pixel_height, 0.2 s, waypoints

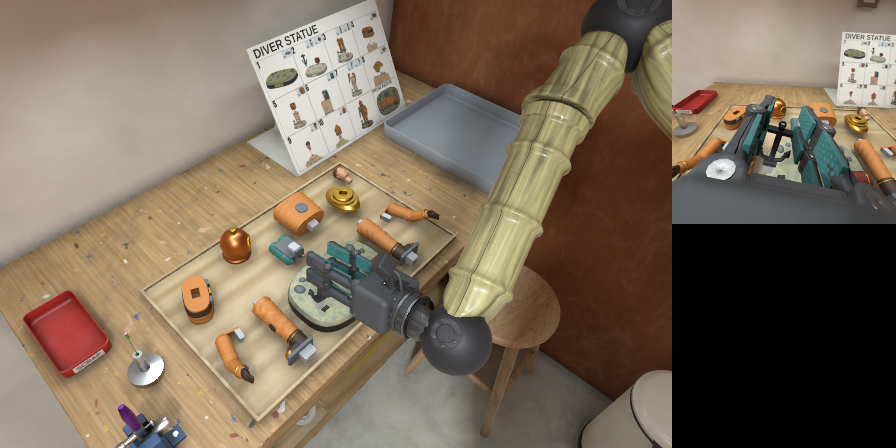R 4 564 447, -70 23 68, 71 23 66, 33. Base. Camera 725, 2 73 69, 100 -3 0

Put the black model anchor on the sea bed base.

R330269152528497499467
